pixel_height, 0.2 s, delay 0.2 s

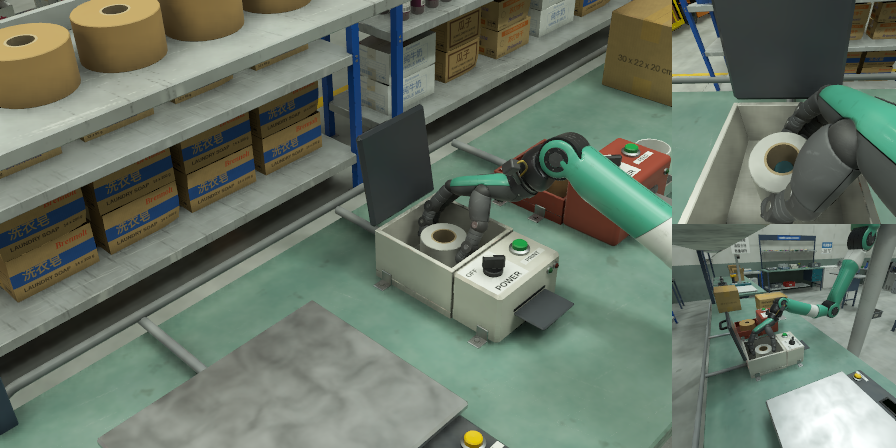R 153 900 1220, -47 83 -30, -53 1 85, 79, tips 22 7 153, 30 107 155, 6 107 155. Camera 913, -3 57 82, 100 5 0

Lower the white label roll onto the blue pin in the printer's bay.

R444238018500500500515t500493500i500507500m500508500
